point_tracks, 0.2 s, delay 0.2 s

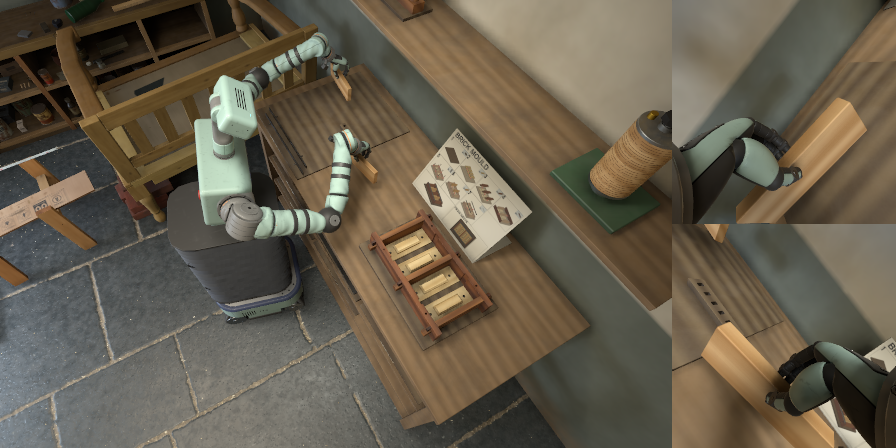R 100 -269 1607, 1 49 87, 79 -54 30, 16, tips 13 24 104, 18 53 105, 3 53 106. L 22 -670 1790, 1 49 87, -93 32 -17, 16, tips 13 -26 105, 18 -54 105, 3 -54 105. Base. Camera 1388, 0 -50 -87
0: (361.1, 136.6, 1.503)
1: (356.3, 158.9, 1.602)
2: (363.0, 154.6, 1.613)
3: (0.013, 0.024, 0.104)
4: (0.018, 0.053, 0.105)
5: (0.003, 0.053, 0.106)
10: (339.9, 51.6, 1.686)
11: (336.2, 75.6, 1.787)
12: (343.5, 73.6, 1.793)
13: (0.013, -0.026, 0.105)
14: (0.018, -0.054, 0.105)
15: (0.003, -0.054, 0.105)
base: (0.000, 0.000, 0.000)

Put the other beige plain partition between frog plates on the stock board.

0: (364.4, 136.4, 1.448)
1: (360.9, 158.9, 1.549)
2: (364.3, 155.8, 1.556)
3: (0.014, 0.035, 0.102)
4: (0.018, 0.047, 0.104)
5: (0.004, 0.048, 0.104)
10: (345.3, 68.9, 1.626)
11: (342.5, 91.9, 1.730)
12: (347.3, 91.9, 1.729)
13: (0.014, -0.036, 0.102)
14: (0.018, -0.048, 0.103)
15: (0.003, -0.049, 0.104)
